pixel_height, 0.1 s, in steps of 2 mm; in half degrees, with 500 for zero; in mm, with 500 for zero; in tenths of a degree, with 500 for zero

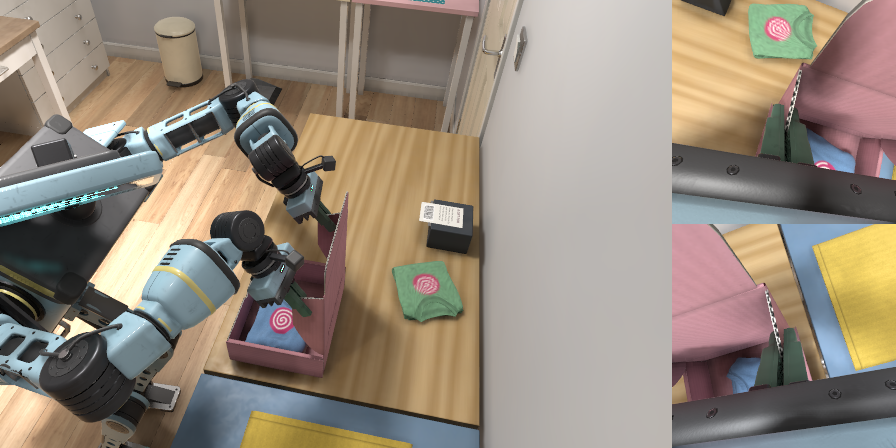R -29 805 565, 56 81 -17, -29 -1 -96, 2. L 18 803 788, 58 81 -6, -10 0 -99, 2. Base. Camera 1813, 3 71 70, 100 -4 0

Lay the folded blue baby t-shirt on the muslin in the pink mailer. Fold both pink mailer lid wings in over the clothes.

R302307503500500497501 L328224504499500497501 B500500500
